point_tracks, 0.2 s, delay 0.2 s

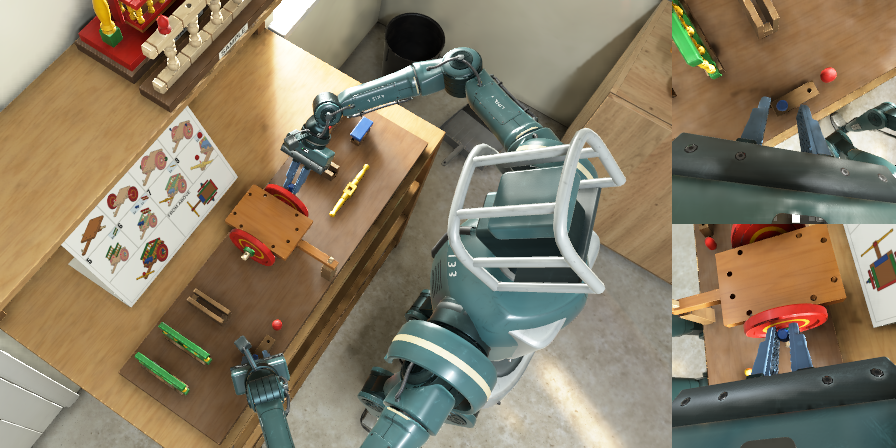R -102 -90 1566, -40 78 49, -83 -53 16, 14. L -174 294 1449, -21 -12 97, 95 -24 17, 34. Base. Camera 1547, 7 -40 -92
0: (310.9, 141.8, 1.508)
1: (297.4, 188.3, 1.564)
2: (285.6, 180.9, 1.569)
10: (260.2, 376.9, 1.332)
11: (266.8, 354.8, 1.453)
12: (242.7, 361.6, 1.444)
base: (0.000, 0.000, 0.000)

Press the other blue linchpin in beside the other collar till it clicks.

0: (310.9, 141.8, 1.508)
1: (295.1, 186.8, 1.565)
2: (287.9, 182.3, 1.568)
10: (260.0, 375.5, 1.363)
11: (266.5, 353.9, 1.485)
12: (242.9, 360.6, 1.475)
